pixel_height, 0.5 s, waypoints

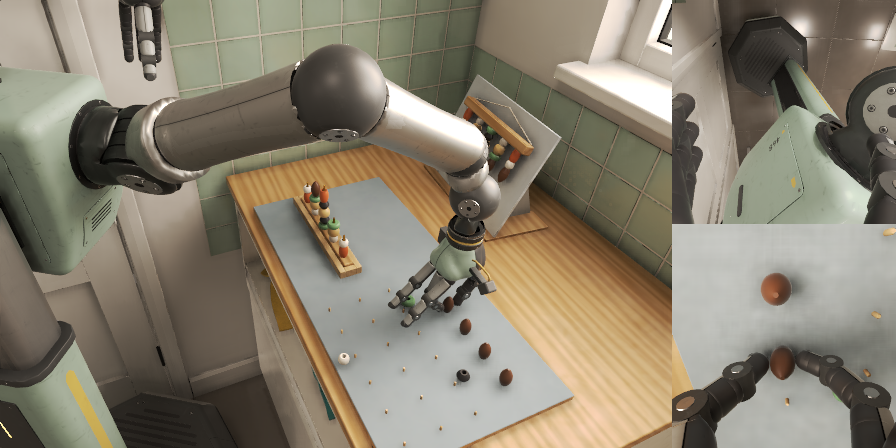R 211 690 637, -3 100 -1, -92 -3 -40, 20, tips 0 -21 145, 23 103 129, 0 17 147, -23 103 129. L -308 318 818, -7 98 -21, 38 -16 -91, 126, tips 0 76 145, 23 -74 147, 0 -74 147, -23 -74 147. Camera 728, 1 63 78, 100 -1 0

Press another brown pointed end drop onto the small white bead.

R447300037500500500481t500509498i500494505m500487495r500494505 L145060411500500500500
